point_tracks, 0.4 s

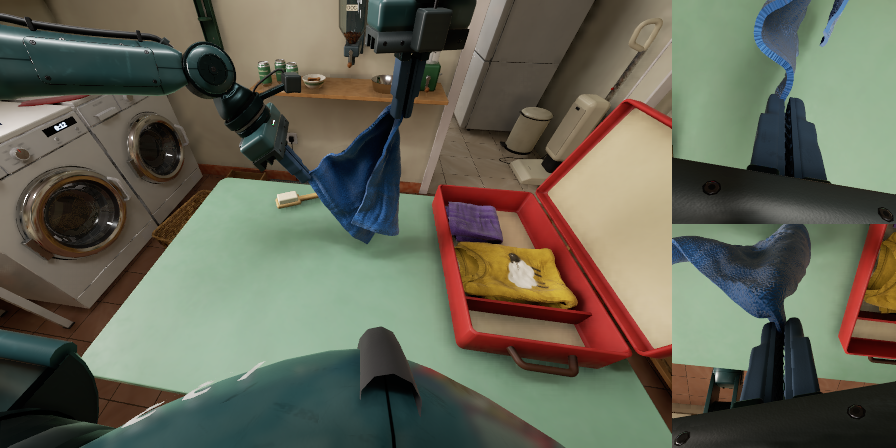R 95 -168 365, 0 69 72, 98 -14 14, 4. L -62 -95 478, 54 53 65, 4 76 -65, 2. Base. Head 9 46. Camera 506, 0 -70 -72
0: (421.6, -4.6, 0.278)
1: (392.8, 107.5, 0.363)
2: (408.4, 106.2, 0.366)
10: (255.0, 123.2, 0.399)
11: (301.9, 176.9, 0.471)
12: (302.5, 169.5, 0.485)
base: (0.000, 0.000, 0.000)
head: (0.149, 0.800)

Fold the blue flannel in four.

0: (421.2, -2.9, 0.280)
1: (392.7, 108.1, 0.365)
2: (407.6, 106.6, 0.369)
10: (254.7, 120.6, 0.398)
11: (301.0, 175.0, 0.471)
12: (301.5, 168.3, 0.484)
